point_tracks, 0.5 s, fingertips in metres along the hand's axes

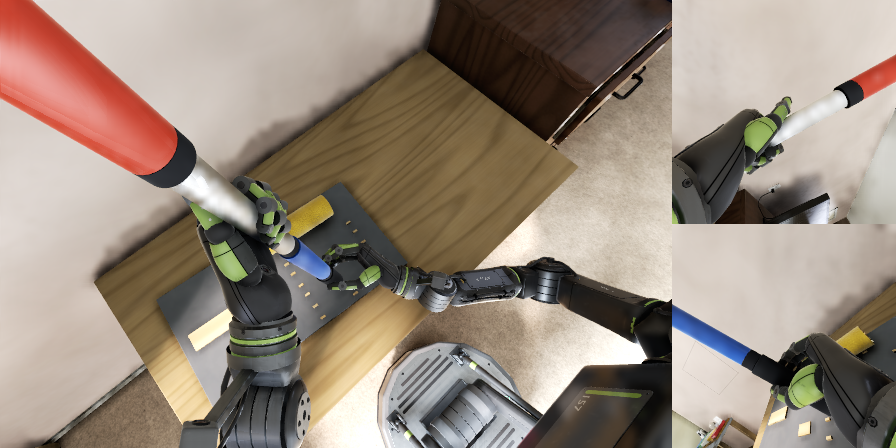R -12 99 703, -93 31 -18, -35 -91 24, 27, tips 15 25 124, 21 67 125, 4 66 125, -12 65 121, -28 65 109. L -43 -49 300, 54 -83 -15, 80 56 -20, 0, tips 64 -97 79, 21 -32 68, 5 -31 58, -11 -30 51, -28 -39 66. Base. Camera 1668, 0 -38 -92
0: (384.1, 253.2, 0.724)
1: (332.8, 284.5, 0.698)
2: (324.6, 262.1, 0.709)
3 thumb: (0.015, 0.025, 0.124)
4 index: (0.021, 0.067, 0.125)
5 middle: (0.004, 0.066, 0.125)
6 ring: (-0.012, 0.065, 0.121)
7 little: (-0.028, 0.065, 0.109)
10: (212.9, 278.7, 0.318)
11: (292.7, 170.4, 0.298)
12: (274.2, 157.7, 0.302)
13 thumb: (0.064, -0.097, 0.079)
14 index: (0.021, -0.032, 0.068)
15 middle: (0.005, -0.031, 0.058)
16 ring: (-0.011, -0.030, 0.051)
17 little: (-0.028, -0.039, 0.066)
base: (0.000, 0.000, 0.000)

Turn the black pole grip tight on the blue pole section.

0: (381.1, 247.3, 0.729)
1: (332.1, 280.2, 0.701)
2: (324.9, 265.7, 0.708)
3 thumb: (0.019, 0.064, 0.107)
4 index: (0.020, 0.047, 0.118)
5 middle: (0.005, 0.058, 0.121)
6 ring: (-0.013, 0.060, 0.120)
7 little: (-0.028, 0.063, 0.109)
10: (208.6, 273.9, 0.318)
11: (297.5, 174.1, 0.295)
12: (280.4, 159.4, 0.299)
13 thumb: (0.065, -0.095, 0.080)
14 index: (0.022, -0.033, 0.063)
15 middle: (0.005, -0.035, 0.056)
16 ring: (-0.011, -0.031, 0.049)
17 little: (-0.029, -0.041, 0.062)
